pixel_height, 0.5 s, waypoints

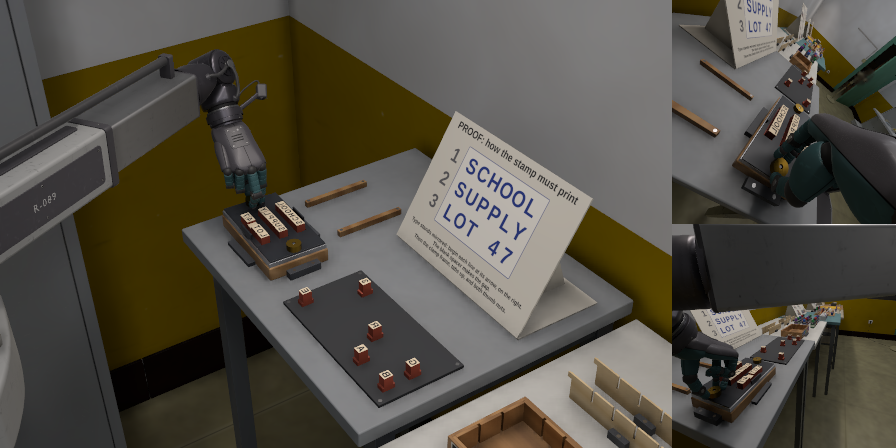R -183 908 1439, 0 100 1, 45 1 -89, 18, tips 14 30 121, 24 61 123, 6 64 123, -8 29 64, -17 31 57. Base. Camera 963, -2 56 83, 100 4 0

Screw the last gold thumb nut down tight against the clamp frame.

R252195055498515501508t500495500i500505500m500505500r500500500l501500501 B500500500
